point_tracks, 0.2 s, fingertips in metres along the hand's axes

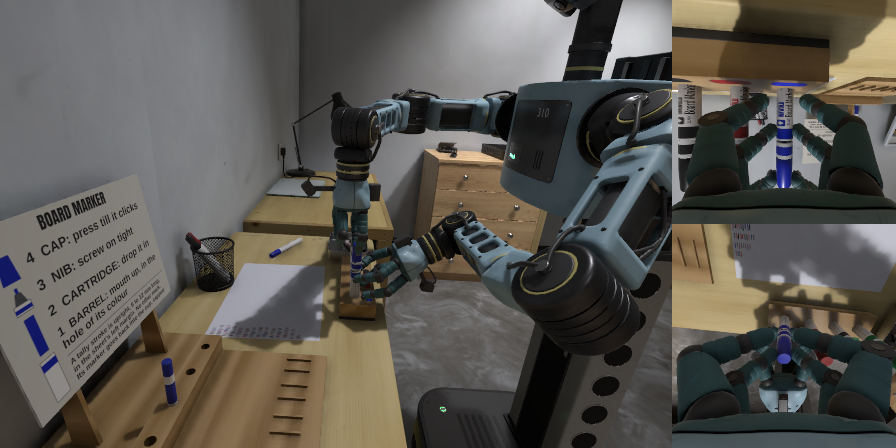R 23 42 671, -5 94 34, -9 -34 93, 16, tips 19 -16 109, 19 16 109, -19 15 130, -19 -15 129. L 53 115 702, -89 45 11, 6 35 -93, 30, tips 19 23 131, 19 -23 131, -19 -14 129, -19 16 130. Base. Camera 415, 4 -94 -34
0: (350.7, 184.0, 0.630)
1: (348.0, 248.4, 0.654)
2: (345.7, 240.9, 0.688)
3 thumb: (0.019, -0.016, 0.109)
4 index: (0.019, 0.016, 0.109)
5 middle: (-0.019, 0.015, 0.130)
6 ring: (-0.019, -0.015, 0.129)
10: (415.4, 254.1, 0.689)
11: (362.9, 286.4, 0.679)
12: (359.7, 273.9, 0.726)
13 thumb: (0.019, 0.023, 0.131)
14 index: (0.019, -0.023, 0.131)
15 middle: (-0.019, -0.014, 0.129)
16 ring: (-0.019, 0.016, 0.130)
base: (0.000, 0.000, 0.000)

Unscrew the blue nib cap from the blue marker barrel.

0: (350.8, 183.8, 0.630)
1: (348.2, 248.2, 0.654)
2: (345.8, 240.7, 0.688)
5 middle: (-0.019, 0.000, 0.123)
6 ring: (-0.019, 0.000, 0.123)
10: (415.3, 254.1, 0.689)
11: (362.9, 286.4, 0.679)
12: (359.7, 273.9, 0.726)
15 middle: (-0.019, 0.000, 0.123)
16 ring: (-0.019, 0.002, 0.125)
